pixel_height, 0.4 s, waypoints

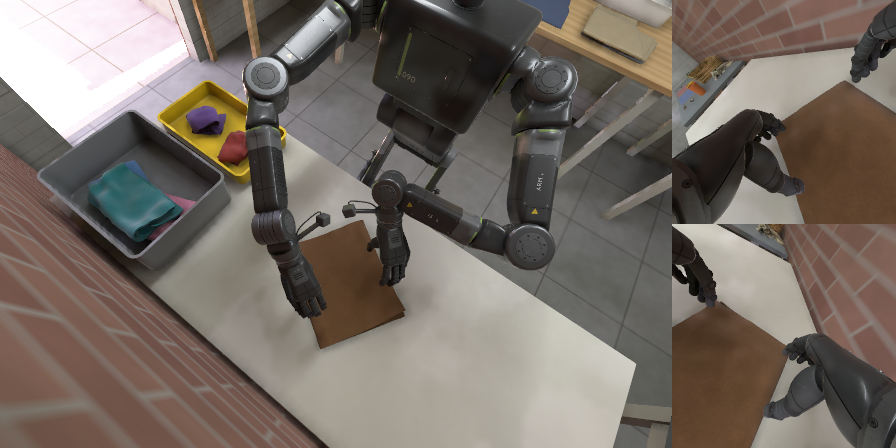R -1 800 192, 13 99 2, 43 -3 -90, 83, tips 15 -2 124, 21 96 126, 4 95 125, -13 96 122, -28 96 107. L 164 800 261, -10 99 -7, -33 3 94, 82, tips 15 2 124, 21 -95 125, 4 -95 125, -13 -96 122, -27 -93 108. Base. Camera 892, 6 90 42, 100 -7 0

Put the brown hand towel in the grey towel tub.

R316288032500502500501t500499500i500500500m501500500r500500500l500501500 L371267032500500500502t500501500i500500500m500500500r500499500l499497498 B500500500
